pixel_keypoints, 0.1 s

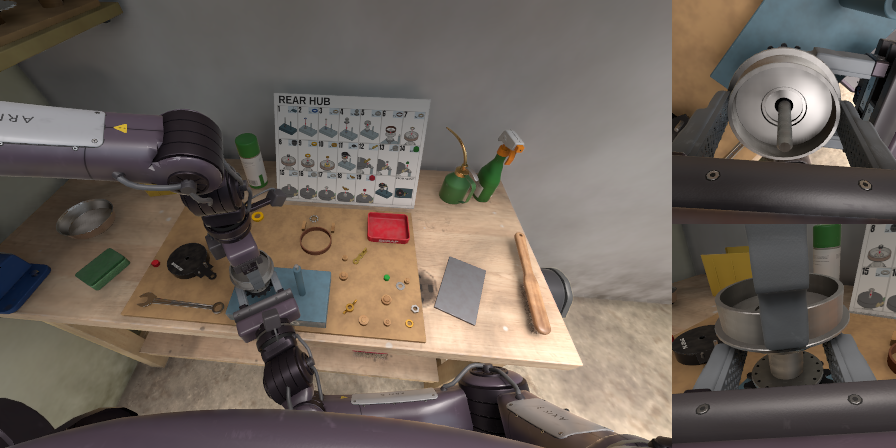R -171 106 563, -45 -69 56, 89 -35 28, 55. L -171 83 537, 0 63 78, 51 67 -54, 79. Base. Camera 628, 0 -63 -78

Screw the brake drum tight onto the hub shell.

R436651500402583503433564498 L395507501411593496416533505 B500500500
